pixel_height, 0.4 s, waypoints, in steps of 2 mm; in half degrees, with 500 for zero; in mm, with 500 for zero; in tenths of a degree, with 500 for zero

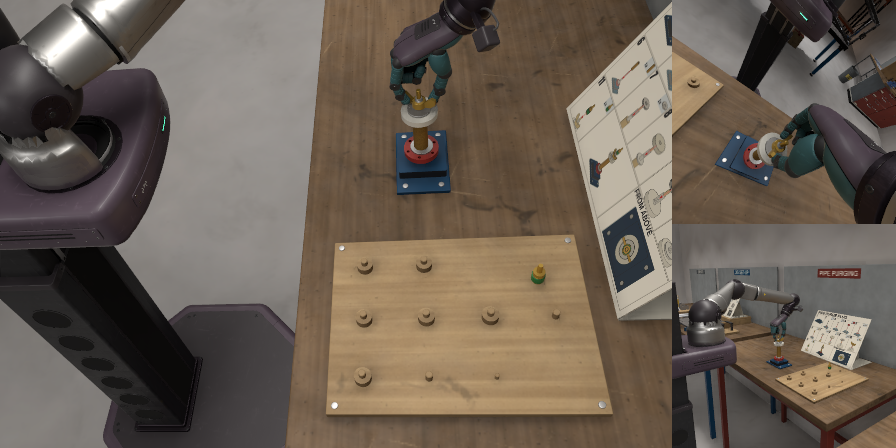R 43 681 738, 0 100 0, -100 0 8, 15, tips 15 26 124, 15 68 125, 6 43 74, -10 40 66, -21 39 60. Base. Camera 1689, -10 80 59, 99 13 0

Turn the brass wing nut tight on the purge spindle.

R418095505500498500492t500505499i500495499m500500497r500500497l501500497 B500500500
